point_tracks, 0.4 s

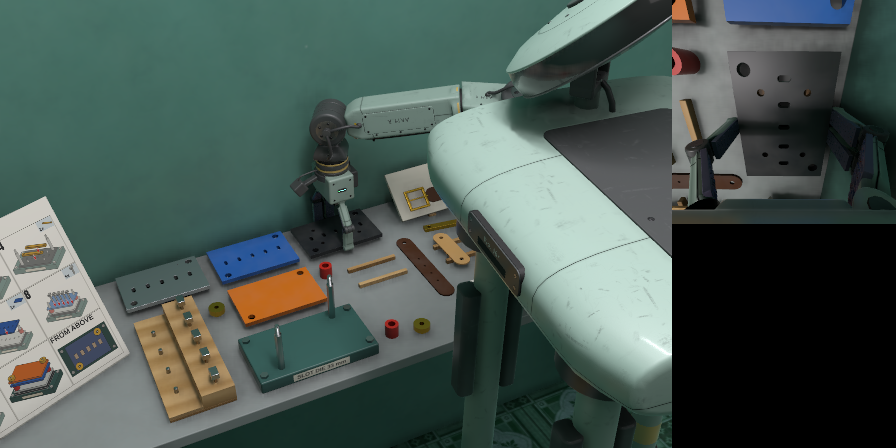R 0 15 1707, 5 82 57, -42 -50 76, 104. Base. Camera 1774, -5 -82 -57
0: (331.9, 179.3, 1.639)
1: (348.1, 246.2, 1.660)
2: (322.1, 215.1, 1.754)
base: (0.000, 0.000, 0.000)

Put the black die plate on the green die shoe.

0: (331.7, 176.8, 1.635)
1: (346.4, 242.1, 1.662)
2: (323.3, 214.5, 1.745)
